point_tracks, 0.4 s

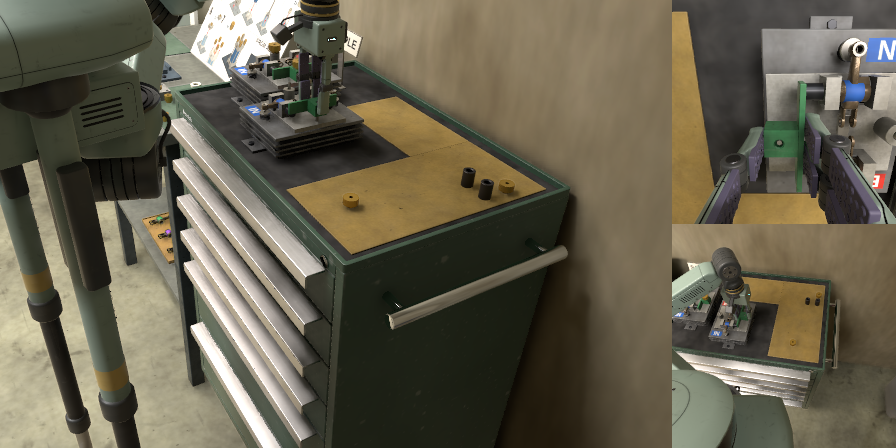R -34 -221 1125, -5 82 56, -52 -50 69, 32. Base. Camera 545, 5 -83 -56
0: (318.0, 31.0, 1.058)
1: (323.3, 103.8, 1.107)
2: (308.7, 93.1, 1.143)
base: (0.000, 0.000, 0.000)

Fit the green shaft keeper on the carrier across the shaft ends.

0: (317.7, 40.1, 1.067)
1: (321.3, 110.7, 1.120)
2: (310.1, 102.3, 1.148)
